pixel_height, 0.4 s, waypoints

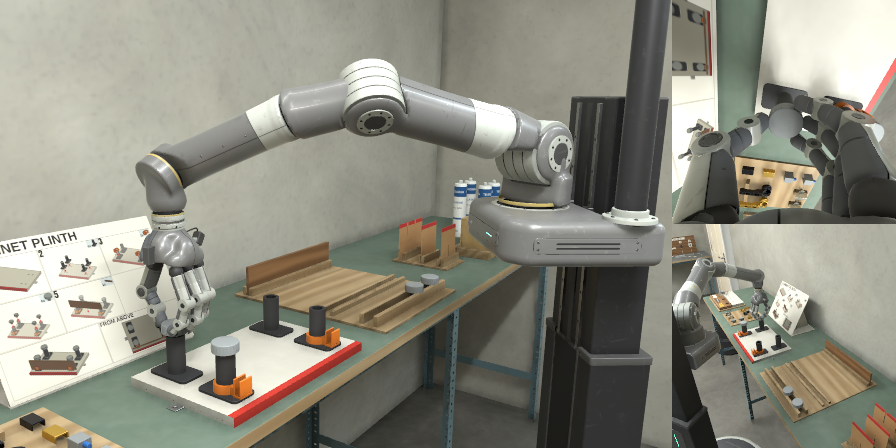R -301 415 1114, 2 100 -1, 91 -2 -42, 43, tips 0 -32 176, 30 21 176, 0 35 178, -30 21 176. Base. Camera 535, 0 20 98, 100 -1 0

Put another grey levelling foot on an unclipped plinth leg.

R174318119500537500485t500511497i500500500m500484496r500500500 B500500500
